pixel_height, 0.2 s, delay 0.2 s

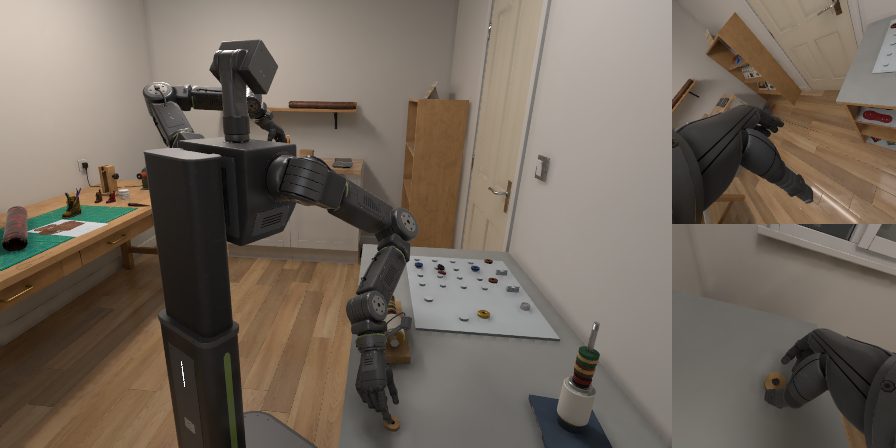R 121 588 609, 41 90 -17, -36 -1 -93, 26, tips 13 12 105, 12 66 105, 5 37 62, -8 34 55, -18 33 50. L -220 193 1454, 0 100 0, -61 0 -80, 81, tips 13 10 103, 18 -89 104, 3 -89 105, -11 -90 102, -24 -88 86. Base. Camera 626, 1 31 95, 100 -2 0

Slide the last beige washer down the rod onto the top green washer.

R391409035500500500499t500501500i500499500m500500499r500500500l500500500 L276149433 B500500500
